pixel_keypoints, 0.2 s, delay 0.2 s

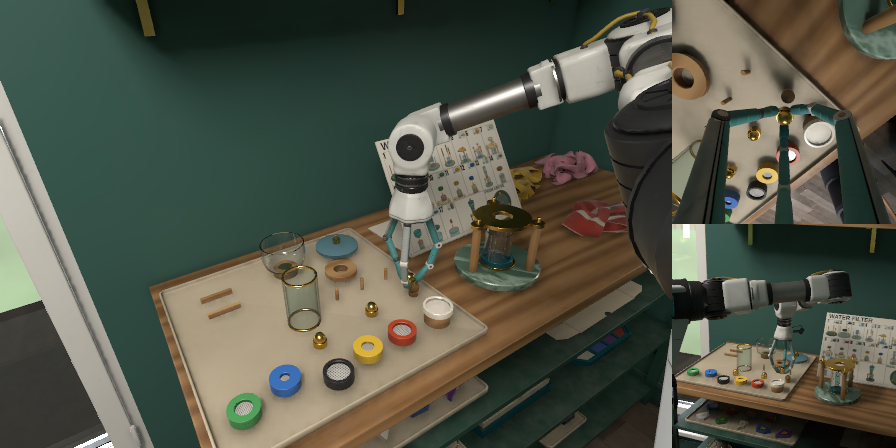R 151 112 861, 6 88 47, 65 32 -69, 22, tips 0 -16 199, 15 8 199, -16 9 200. Base. Camera 575, -6 -88 -47

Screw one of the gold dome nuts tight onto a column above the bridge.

R605450478595529470607533488t500510497i486493495m515491495 B500500500
